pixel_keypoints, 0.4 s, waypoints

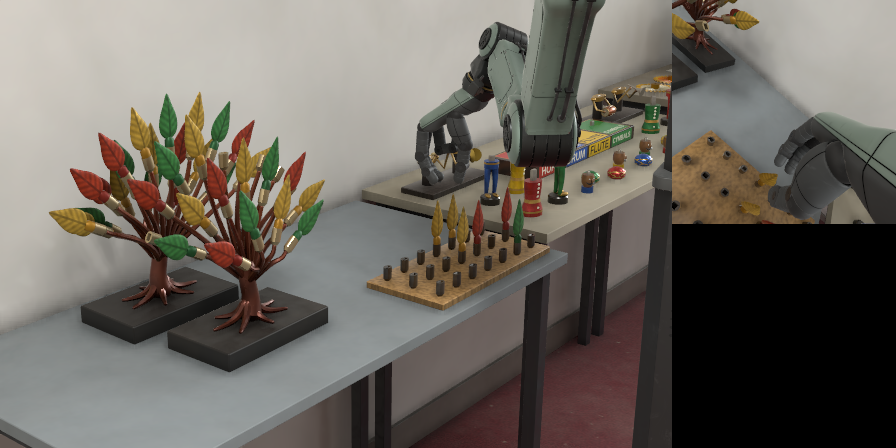R 206 -93 2080, 10 96 24, -83 -5 56, 28, tips 19 33 149, 31 79 150, 8 80 150, -14 48 79. Camera 780, -1 -94 -33

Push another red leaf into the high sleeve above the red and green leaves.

R642346513652442516629435518t500500500r500500500
